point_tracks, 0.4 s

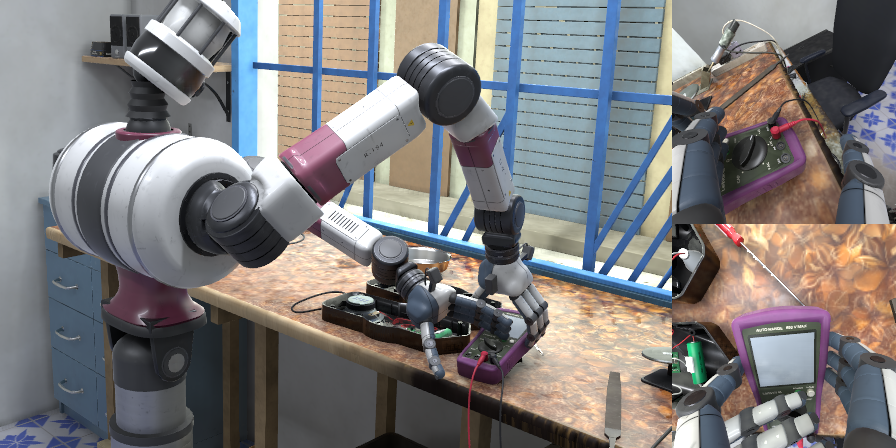R 317 190 1566, 15 90 42, 79 15 -60, 88, tips 0 -52 146, 23 54 148, 0 54 146, -23 52 146. L 236 217 1487, 57 63 -52, -82 47 -33, 126, tips 0 76 145, 23 -74 147, 0 -74 147, -23 -74 147. Camera 1591, 2 -97 -23
0: (502.7, 269.2, 1.515)
1: (480.6, 319.7, 1.598)
2: (534.1, 332.7, 1.533)
3: (0.000, -0.052, 0.146)
4: (0.023, 0.054, 0.148)
5: (0.000, 0.054, 0.146)
6: (-0.023, 0.052, 0.146)
10: (426.6, 300.0, 1.549)
11: (437.4, 368.7, 1.463)
12: (501.1, 325.4, 1.511)
13: (0.000, 0.076, 0.145)
14: (0.023, -0.074, 0.147)
15: (0.000, -0.074, 0.147)
16: (-0.023, -0.074, 0.147)

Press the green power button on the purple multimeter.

0: (502.1, 272.3, 1.517)
1: (483.0, 322.7, 1.596)
2: (528.8, 334.9, 1.540)
3: (0.000, -0.015, 0.140)
4: (0.023, 0.035, 0.148)
5: (0.000, 0.029, 0.146)
6: (-0.023, 0.027, 0.146)
10: (426.8, 302.4, 1.552)
11: (437.5, 371.0, 1.465)
12: (501.2, 327.9, 1.514)
